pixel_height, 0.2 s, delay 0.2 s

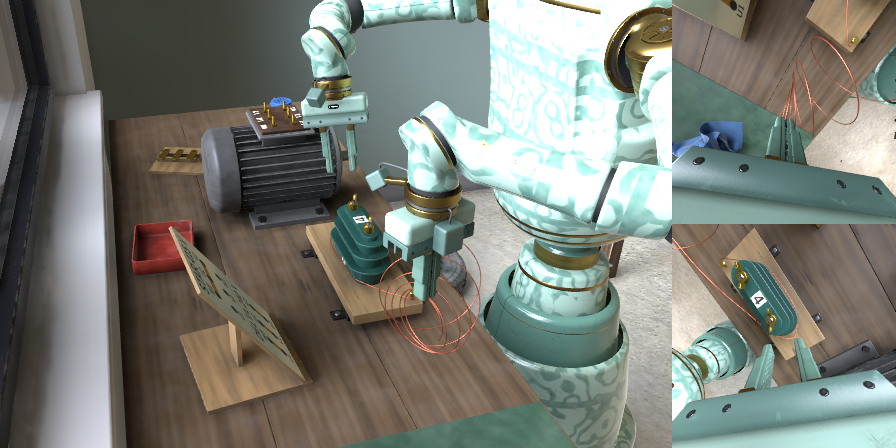R 12 530 1148, 11 97 -20, -99 13 8, 30. L 119 532 766, 0 100 0, 82 0 57, 1. Base. Camera 716, 0 49 87, 100 0 0

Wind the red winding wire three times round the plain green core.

R363163215494477508504 L424288183500500500499 B500500500
